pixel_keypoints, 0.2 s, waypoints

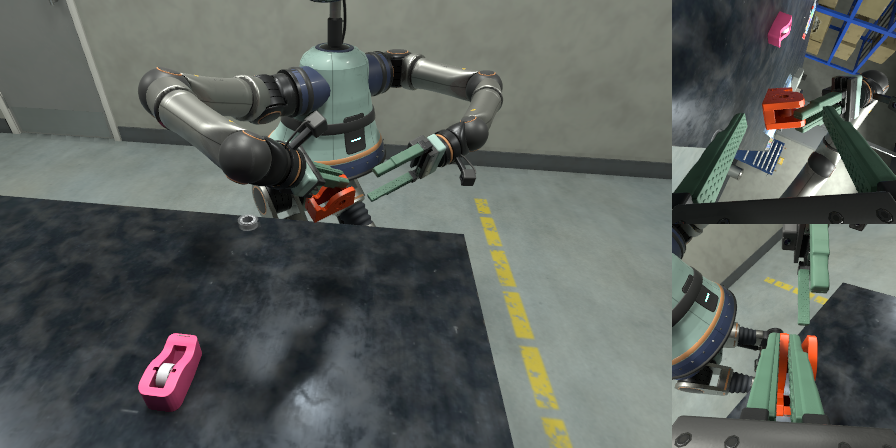R 6 -81 703, 55 2 84, 50 79 -35, 8. L 77 -76 731, -85 46 -25, 3 -43 -90, 80. Camera 554, 2 -80 -61

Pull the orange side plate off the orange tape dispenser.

R462417502500424499506437503 L590398500
